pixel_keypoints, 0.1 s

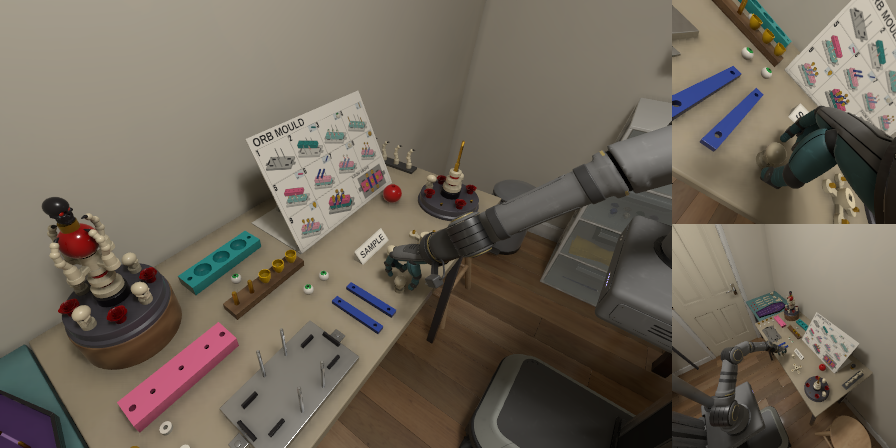R 141 120 740, -1 77 64, -71 -45 54, 27, tips 12 12 104, 13 66 105, 5 37 62. Base. Camera 1400, 0 -77 -64

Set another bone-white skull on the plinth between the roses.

R571520500571588503556573498t500506500i500495500m500500500 B500500500
